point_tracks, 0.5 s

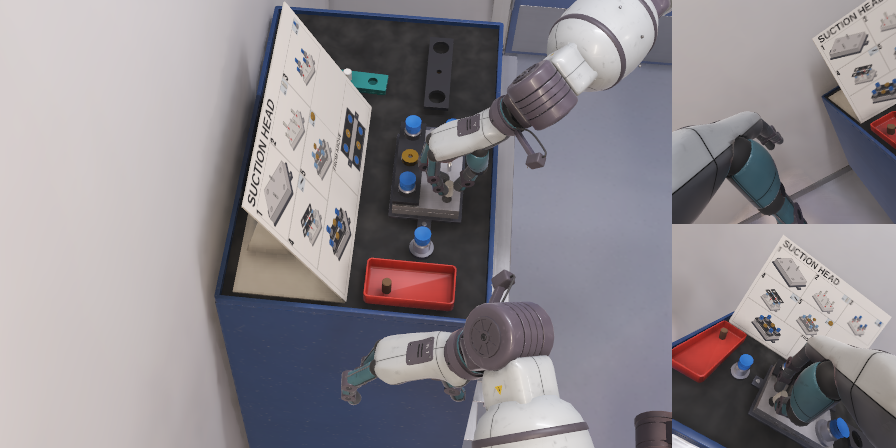R 196 -71 1771, -1 54 84, -99 -10 6, 6, tips 22 44 153, 34 70 155, 9 71 154. L 98 230 1457, 2 55 84, 100 6 -6, 119, tips 22 14 152, 30 -130 154, 6 -130 154. Base. Camera 2489, -2 -55 -84
0: (457.6, 138.1, 1.670)
1: (457.9, 181.8, 1.770)
2: (442.6, 180.3, 1.772)
3: (0.022, 0.044, 0.153)
4: (0.034, 0.070, 0.155)
5: (0.009, 0.071, 0.154)
10: (408.8, 349.5, 1.357)
11: (455.0, 390.9, 1.453)
12: (355.8, 384.2, 1.461)
13: (0.022, 0.014, 0.152)
14: (0.030, -0.130, 0.154)
15: (0.006, -0.130, 0.154)
base: (0.000, 0.000, 0.000)

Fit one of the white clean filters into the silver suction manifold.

0: (456.6, 141.3, 1.675)
1: (455.2, 184.5, 1.775)
2: (443.5, 183.3, 1.776)
3: (0.022, 0.049, 0.152)
4: (0.033, 0.067, 0.154)
5: (0.009, 0.068, 0.154)
10: (408.8, 349.8, 1.356)
11: (455.0, 391.2, 1.453)
12: (355.7, 384.5, 1.461)
